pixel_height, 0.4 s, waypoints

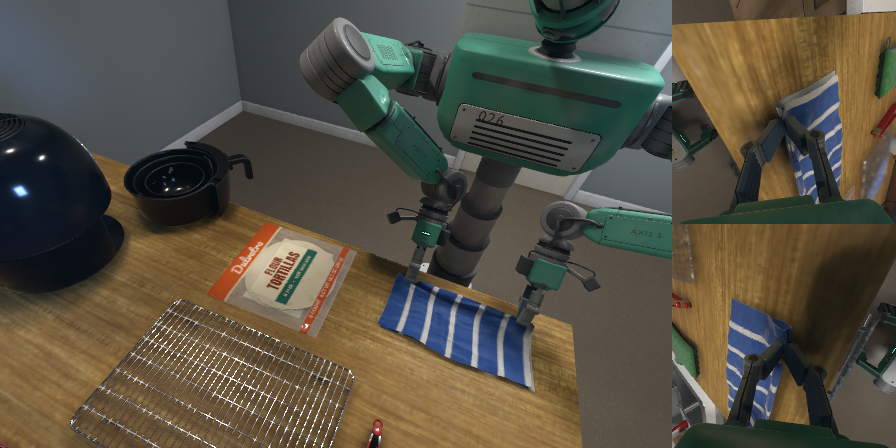R 207 608 475, -24 82 -52, 34 57 74, 3. L 427 609 375, -24 82 -52, -35 -57 -74, 4. Base. Camera 634, 4 69 72, 100 -6 0

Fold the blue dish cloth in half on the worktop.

R410274028500500500521 L522317027500500500520 B500501500
